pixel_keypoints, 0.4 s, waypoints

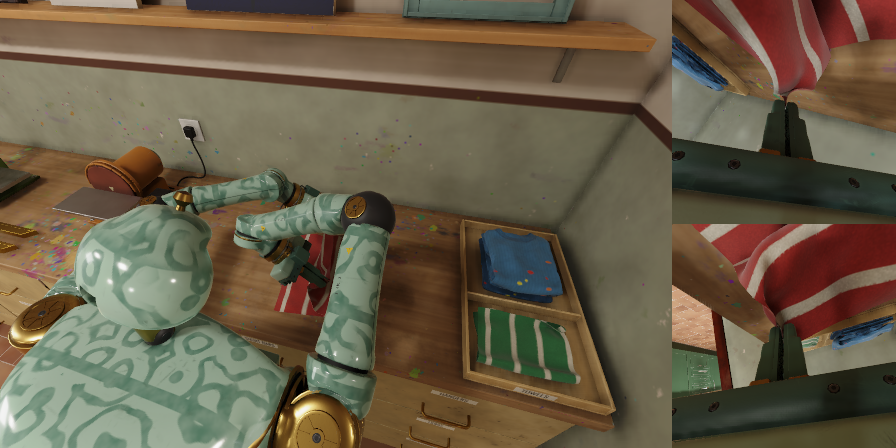R -37 141 772, 70 60 38, 28 -73 63, 2. L -11 -28 935, 77 36 52, -43 -30 85, 2. Base. Camera 738, -1 -73 -68

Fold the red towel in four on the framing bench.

R463532445496579468498572462 L476450453506474464508476473 B500500500
